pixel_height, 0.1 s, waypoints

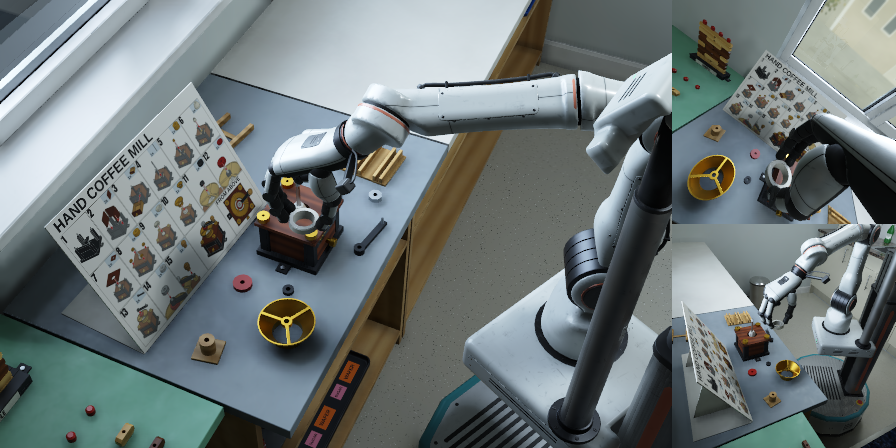R -63 1174 1078, -1 100 -1, -91 0 42, 46, tips 22 32 176, 34 99 178, 9 99 178, -14 61 79, -31 59 72. Base. Camera 1389, 0 74 67, 100 1 0

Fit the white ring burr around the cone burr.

R298182215501501500486t501513498i499495499m500493498r500501500l501500500 B500500500
